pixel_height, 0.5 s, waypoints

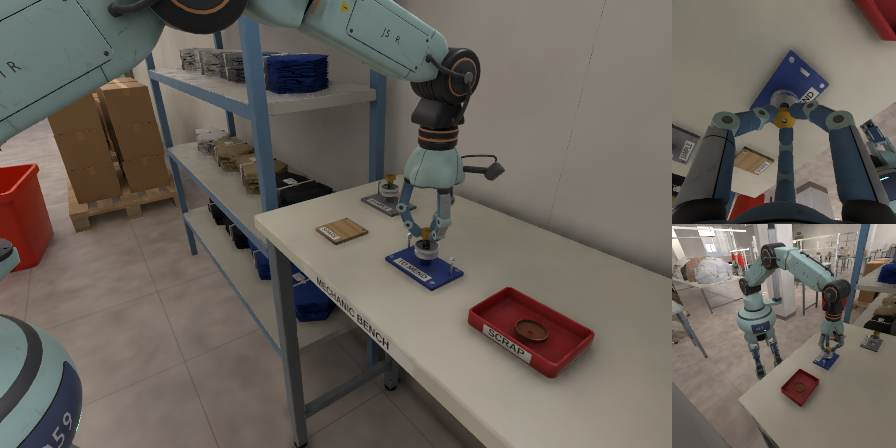R 151 313 579, -1 100 0, -76 0 -65, 19, tips 0 -17 146, 17 6 145, -14 11 146. Base. Camera 390, -1 46 89, 100 3 0

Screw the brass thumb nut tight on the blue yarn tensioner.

R428227081500500500508t500495500i504502500m496502500 B500500500
